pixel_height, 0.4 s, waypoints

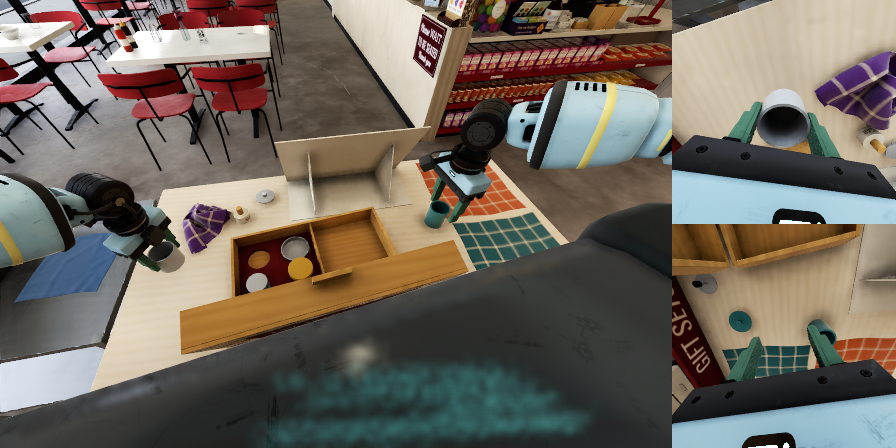R 261 436 400, -1 100 -1, -31 1 95, 63. L -423 520 316, -1 100 0, 29 0 96, 60. Base. Head -17 52. Camera 622, 0 78 62, 100 0 0

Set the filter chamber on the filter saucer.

R443205185 L230244104500500499490 B500500500 E499500
